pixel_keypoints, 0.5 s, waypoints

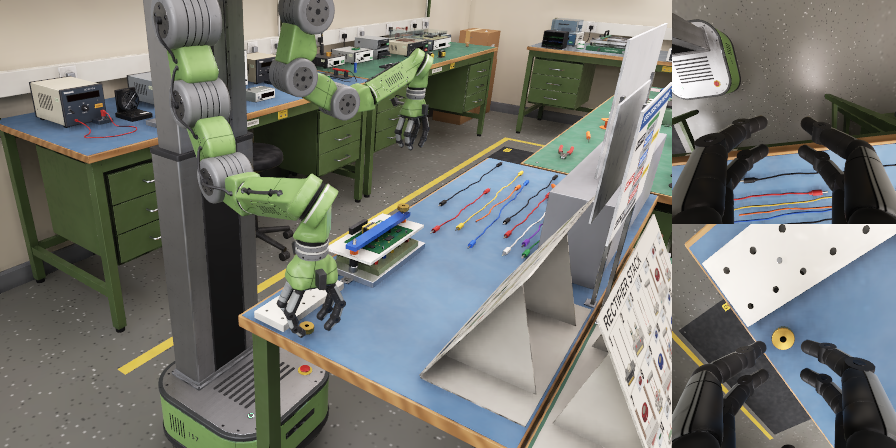R -48 188 1076, -3 90 43, 91 -15 38, 38, tips 18 -27 147, 18 27 147, -18 27 146, -18 -26 147. L 246 -265 1837, -3 90 43, 70 -28 65, 36, tips 19 26 147, 18 -27 147, -18 -26 146, -18 25 147. Base. Camera 1472, 3 -90 -43

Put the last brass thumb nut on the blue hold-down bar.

R475577513458662511488651513t500499500i500501500m500501500r500499500 L577324500580376502567381498t500501500i500500500m500500500r500500500 B499500500
